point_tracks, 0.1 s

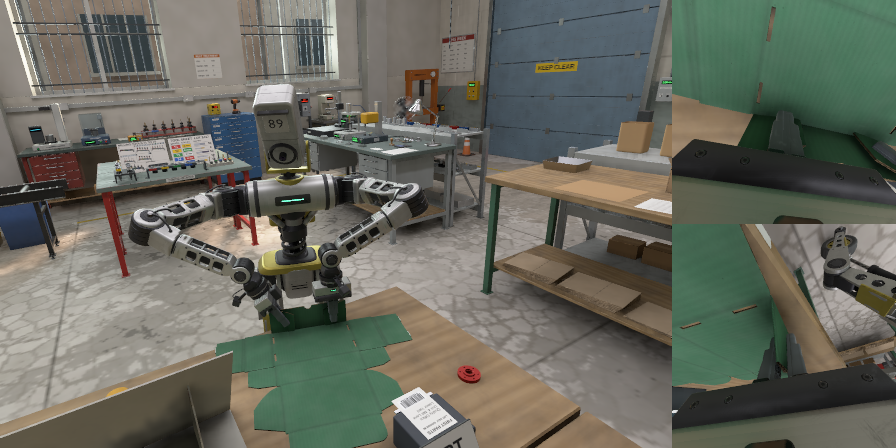R -155 294 1206, 55 77 33, -13 -31 94, 9. L -8 286 1219, 5 94 34, -97 13 -20, 0. Base. Camera 1541, -5 -94 -34
0: (260.2, 291.6, 1.166)
1: (284.2, 322.3, 1.192)
2: (284.1, 317.1, 1.220)
10: (330.3, 281.4, 1.178)
11: (329.2, 316.6, 1.217)
12: (335.6, 315.4, 1.221)
base: (0.000, 0.000, 0.000)

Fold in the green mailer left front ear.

0: (260.4, 291.9, 1.166)
1: (284.3, 321.7, 1.197)
2: (284.3, 318.1, 1.216)
10: (331.7, 277.5, 1.164)
11: (330.6, 313.3, 1.203)
12: (337.0, 312.1, 1.207)
